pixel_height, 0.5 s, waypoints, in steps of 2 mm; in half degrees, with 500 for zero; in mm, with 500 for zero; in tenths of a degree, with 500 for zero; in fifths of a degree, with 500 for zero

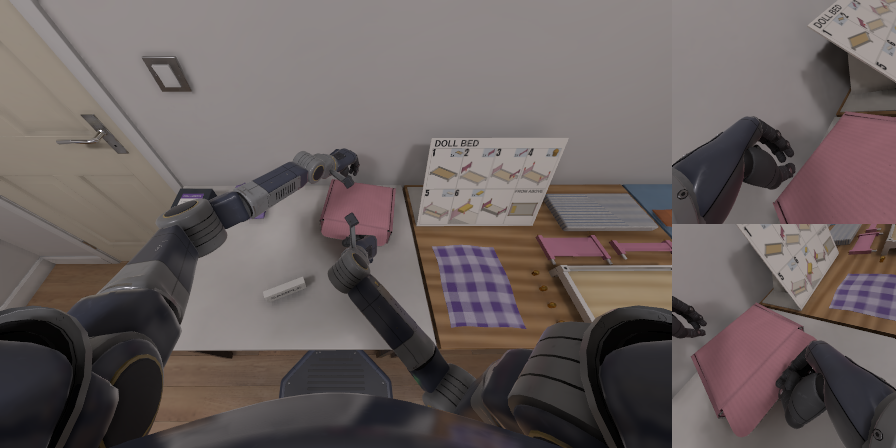R 47 610 358, -40 66 63, 91 28 29, 0, tips 21 44 80, 17 49 125, 6 44 74, -10 40 66, -22 39 60. L 52 572 591, 23 93 27, -56 36 -74, 7, tips 15 -35 125, 23 -57 126, 6 -57 126, -10 -40 66, -22 -39 60. Base. Head 0 56. Camera 1487, 0 83 56, 100 0 0

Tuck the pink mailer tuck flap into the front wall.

R350238434t500500500i499504501m500499500r500501500l500500500 L352177441498496504493t500489497i499510498m500509498r500500499l501500499 B500500500
